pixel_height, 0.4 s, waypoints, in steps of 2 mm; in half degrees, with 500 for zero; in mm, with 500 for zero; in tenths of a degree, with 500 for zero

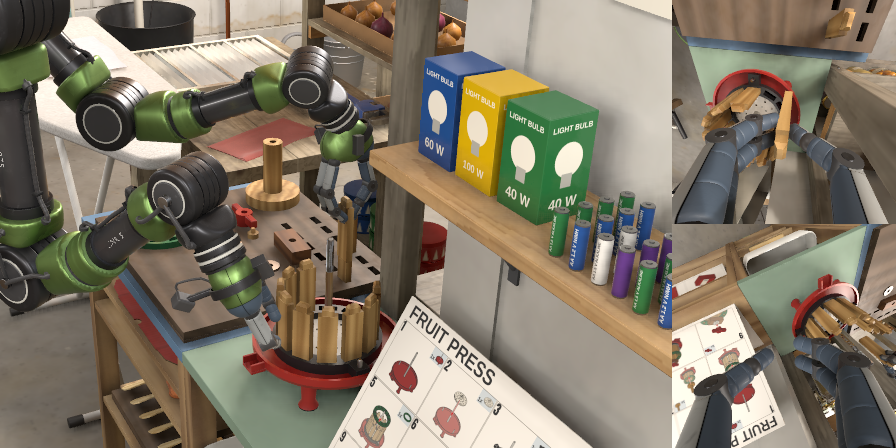R -65 742 1138, 33 85 41, -30 -31 90, 22, tips 0 -20 145, 12 19 147, -12 19 146. L 40 747 1500, 2 98 -18, 87 7 48, 7, tips 0 11 145, 12 -12 146, -12 -12 146. Base. Camera 1773, 1 46 89, 100 -3 0

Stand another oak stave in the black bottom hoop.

R268327516500500500499t500500500i500500500m500500500 L369254495499500500493t500489495i500510496m500510496 B500500500
